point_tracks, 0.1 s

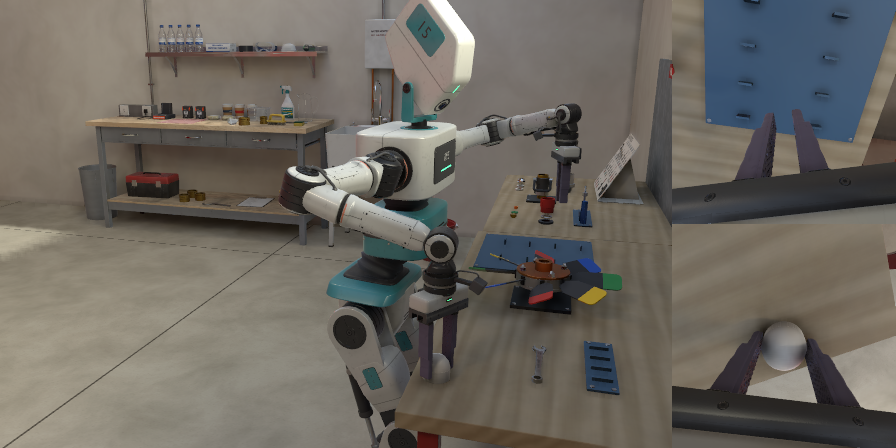R 205 289 1352, 1 97 26, -75 17 -64, 56. L 700 -80 2066, 1 97 26, 3 -26 97, 22. Base. Camera 651, -1 -97 -26
0: (437.9, 310.4, 1.321)
1: (447.8, 359.8, 1.377)
2: (423.5, 371.5, 1.328)
10: (563.6, 158.7, 2.035)
11: (558.7, 195.6, 2.086)
12: (562.8, 198.6, 2.045)
base: (0.000, 0.000, 0.000)

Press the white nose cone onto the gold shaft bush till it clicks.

0: (437.9, 310.4, 1.321)
1: (446.1, 360.6, 1.373)
2: (425.3, 370.5, 1.331)
